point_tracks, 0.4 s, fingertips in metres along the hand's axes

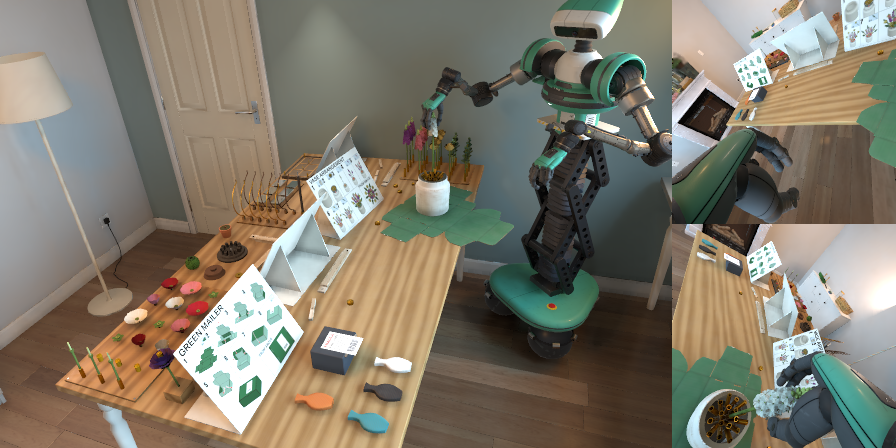R 425 -434 2158, 7 85 53, -86 32 -40, 39, tips 14 20 125, 24 75 126, 6 74 126, -10 42 57, -22 41 52. L 740 -146 1778, 9 86 50, 93 -25 26, 28, tips 15 -25 124, 24 -68 126, 6 -69 125, -10 -40 66, -21 -39 60. Base. Camera 1152, -9 -86 -50
0: (432.9, 97.2, 2.095)
1: (437.3, 122.4, 2.170)
2: (426.7, 125.7, 2.147)
3 thumb: (0.014, 0.020, 0.125)
4 index: (0.024, 0.075, 0.126)
5 middle: (0.006, 0.074, 0.126)
6 ring: (-0.010, 0.042, 0.057)
7 little: (-0.022, 0.041, 0.052)
10: (543.8, 151.6, 1.718)
11: (545.3, 181.1, 1.784)
12: (534.3, 184.1, 1.772)
13 thumb: (0.015, -0.025, 0.124)
14 index: (0.024, -0.068, 0.126)
15 middle: (0.006, -0.069, 0.125)
16 ring: (-0.010, -0.040, 0.066)
17 little: (-0.021, -0.039, 0.060)
base: (0.000, 0.000, 0.000)

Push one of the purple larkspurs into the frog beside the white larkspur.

0: (433.0, 93.6, 2.088)
1: (437.4, 119.1, 2.163)
2: (426.6, 122.3, 2.139)
3 thumb: (0.015, 0.019, 0.124)
5 middle: (0.006, 0.075, 0.125)
6 ring: (-0.010, 0.040, 0.065)
7 little: (-0.021, 0.039, 0.058)
10: (543.9, 151.6, 1.718)
11: (545.4, 181.1, 1.784)
12: (534.3, 184.1, 1.772)
16 ring: (-0.010, -0.041, 0.066)
